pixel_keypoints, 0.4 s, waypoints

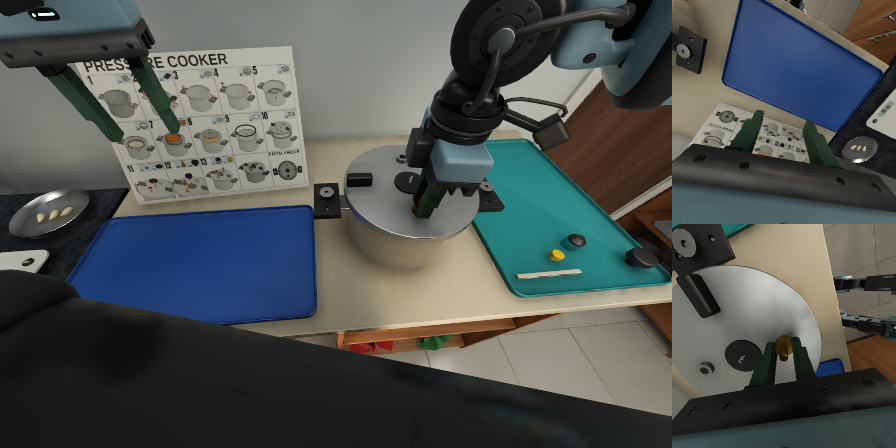R 133 -32 345, 0 59 80, -7 80 -59, 22. L -241 -123 279, 0 60 80, -96 23 -18, 56. Base. Camera 421, 0 -60 -80

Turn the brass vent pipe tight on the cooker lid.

R619361505582450511589488494 L206146500
